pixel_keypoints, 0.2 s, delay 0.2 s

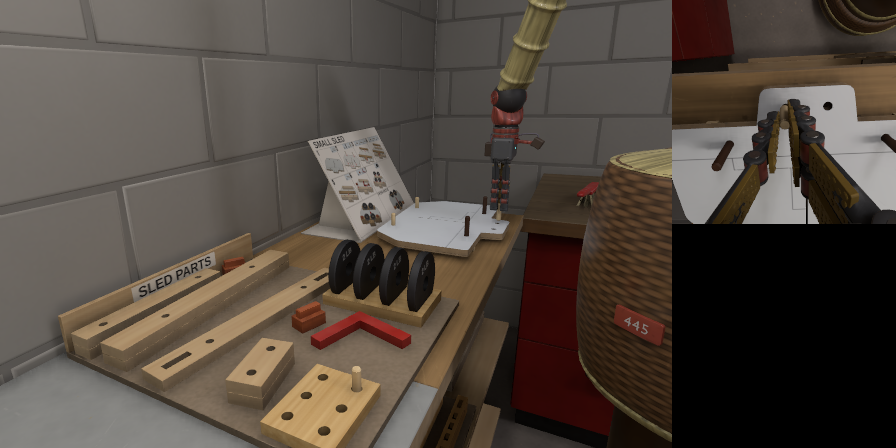R 446 -57 1181, 3 95 30, -49 27 -83, 9. Base. Camera 390, -3 -96 -29

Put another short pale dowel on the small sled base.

R664407502661471499660473505
